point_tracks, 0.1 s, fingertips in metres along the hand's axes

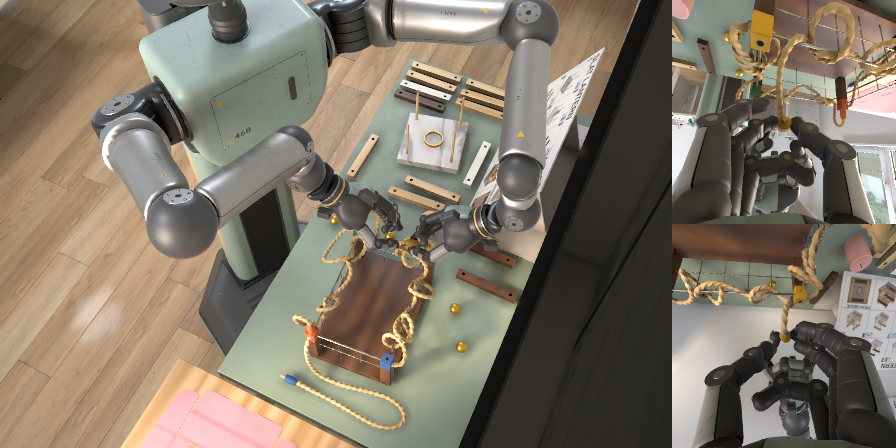R 113 18 1406, 73 49 48, 23 -83 50, 23, tips 0 -21 145, 23 24 146, 0 19 147, -23 -21 97. L 160 38 1420, -68 27 68, -18 84 -51, 11, tips 0 15 145, 23 -25 146, 0 -14 147, -23 22 97. Base. Camera 1442, -6 -52 -85
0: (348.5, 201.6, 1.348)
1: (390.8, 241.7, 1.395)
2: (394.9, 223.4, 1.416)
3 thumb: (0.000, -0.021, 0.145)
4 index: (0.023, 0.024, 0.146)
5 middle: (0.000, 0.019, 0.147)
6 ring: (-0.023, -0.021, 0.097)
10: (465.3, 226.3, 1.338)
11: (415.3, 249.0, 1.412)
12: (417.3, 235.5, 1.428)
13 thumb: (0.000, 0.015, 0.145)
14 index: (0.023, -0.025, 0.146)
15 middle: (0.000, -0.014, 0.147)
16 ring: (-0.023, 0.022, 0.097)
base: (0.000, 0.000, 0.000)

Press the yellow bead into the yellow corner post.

0: (351.7, 205.2, 1.358)
1: (393.6, 245.0, 1.404)
2: (397.6, 226.6, 1.426)
5 middle: (0.000, 0.019, 0.146)
6 ring: (-0.023, -0.021, 0.098)
10: (465.4, 226.4, 1.338)
11: (415.7, 246.7, 1.415)
12: (417.0, 238.0, 1.425)
13 thumb: (0.000, 0.009, 0.143)
14 index: (0.023, -0.024, 0.146)
15 middle: (0.000, -0.005, 0.144)
16 ring: (-0.023, 0.022, 0.098)
